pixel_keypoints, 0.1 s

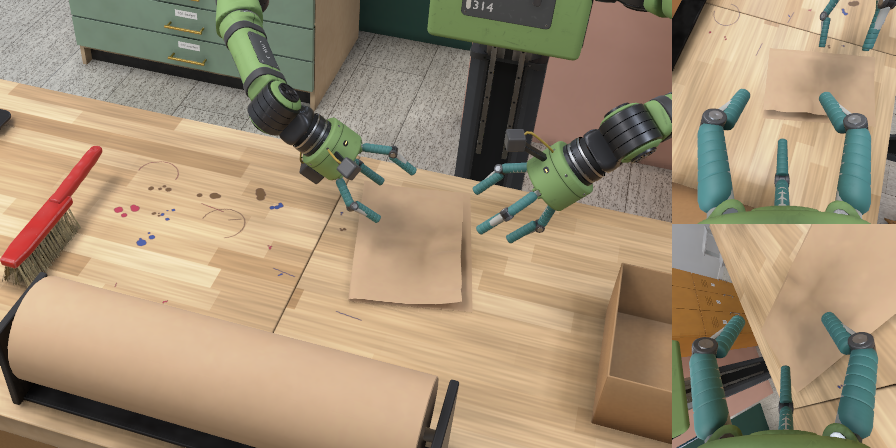R 85 -53 1460, 77 52 36, -40 84 -36, 92. L 221 -7 1328, -72 49 48, -30 -86 42, 85. Camera 1021, 2 -74 -67

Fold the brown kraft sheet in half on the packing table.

R505420520576437519549525519 L721433504637453500665542503
